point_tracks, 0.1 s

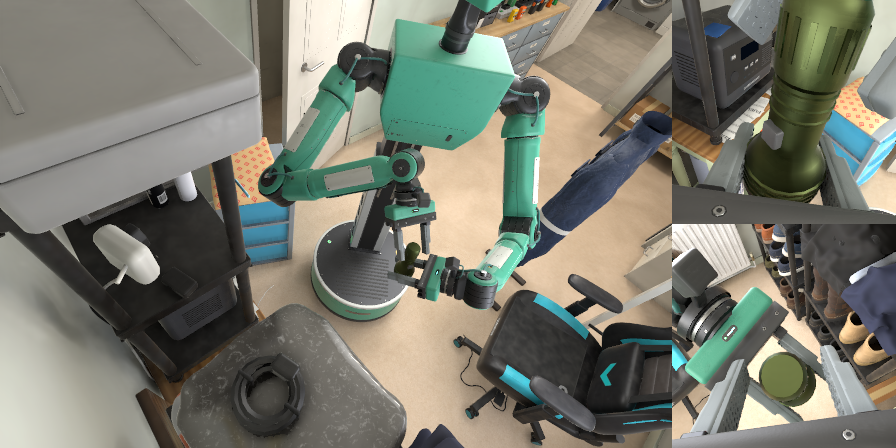R 187 67 864, 13 96 24, -94 20 -29, 58. L 158 114 938, -89 -20 42, 44 -65 62, 48. Camera 2021, 13 -57 -81
0: (408.4, 202.4, 0.835)
1: (426.2, 247.4, 0.875)
2: (398.1, 254.5, 0.853)
10: (441.4, 278.8, 0.888)
11: (399.4, 257.3, 0.959)
12: (390.7, 276.2, 0.917)

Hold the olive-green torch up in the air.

0: (407.3, 189.3, 0.828)
1: (426.2, 235.8, 0.864)
2: (396.0, 241.6, 0.850)
10: (443.4, 278.7, 0.880)
11: (400.1, 261.1, 0.953)
12: (392.9, 276.6, 0.914)
